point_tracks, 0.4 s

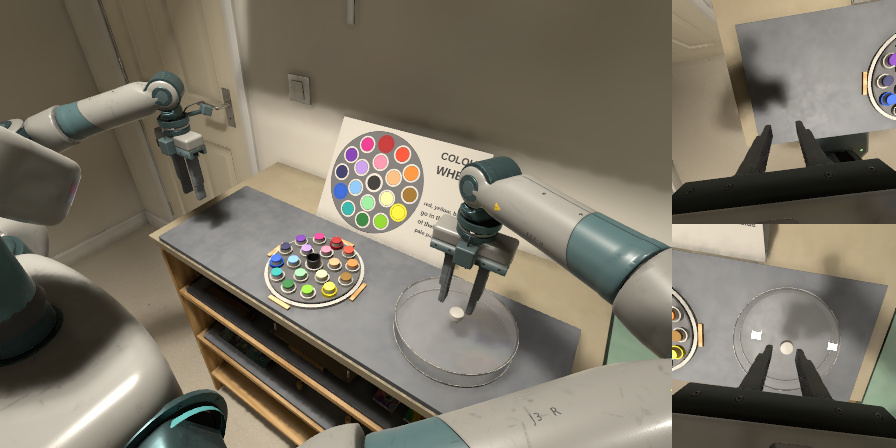R 231 145 711, 1 80 60, 81 35 -47, 43. L -370 -86 974, 1 79 61, 81 35 -47, 44. Base. Camera 664, -1 -80 -61
0: (469.3, 251.9, 0.638)
1: (440.7, 292.0, 0.725)
2: (472.3, 306.6, 0.696)
10: (181.1, 148.1, 0.901)
11: (201.1, 194.0, 0.959)
12: (185.6, 186.5, 0.989)
base: (0.000, 0.000, 0.000)

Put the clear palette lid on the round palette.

0: (469.9, 255.9, 0.643)
1: (441.7, 295.4, 0.730)
2: (473.2, 309.9, 0.700)
10: (181.0, 148.1, 0.901)
11: (201.0, 193.9, 0.959)
12: (185.6, 186.5, 0.989)
